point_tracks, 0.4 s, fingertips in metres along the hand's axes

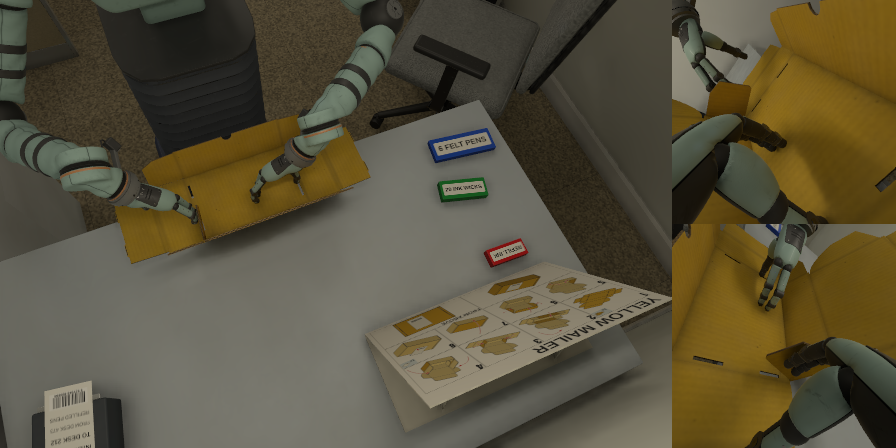R -333 -25 968, -8 33 94, 98 20 2, 81, tips 12 -10 103, 17 88 104, 3 89 105. L -128 -78 1046, -4 46 89, 90 -36 22, 80, tips 14 6 103, 17 -83 106, 3 -90 105. Base. Camera 1760, 6 -37 -93
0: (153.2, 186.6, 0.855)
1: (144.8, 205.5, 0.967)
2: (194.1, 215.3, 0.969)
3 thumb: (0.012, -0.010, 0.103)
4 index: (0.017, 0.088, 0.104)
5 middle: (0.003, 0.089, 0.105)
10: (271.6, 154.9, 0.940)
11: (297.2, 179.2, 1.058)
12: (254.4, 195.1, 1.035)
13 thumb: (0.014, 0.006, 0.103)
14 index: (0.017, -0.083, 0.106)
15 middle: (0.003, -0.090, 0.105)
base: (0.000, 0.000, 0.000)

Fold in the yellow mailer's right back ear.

0: (186.5, 183.7, 0.877)
1: (172.7, 208.5, 0.984)
2: (220.9, 218.7, 0.984)
3 thumb: (0.013, -0.010, 0.104)
4 index: (0.018, 0.090, 0.104)
5 middle: (0.004, 0.090, 0.105)
10: (271.1, 157.1, 0.948)
11: (294.6, 181.5, 1.064)
12: (258.5, 195.1, 1.047)
13 thumb: (0.017, 0.006, 0.103)
14 index: (0.019, -0.074, 0.107)
15 middle: (0.004, -0.089, 0.105)
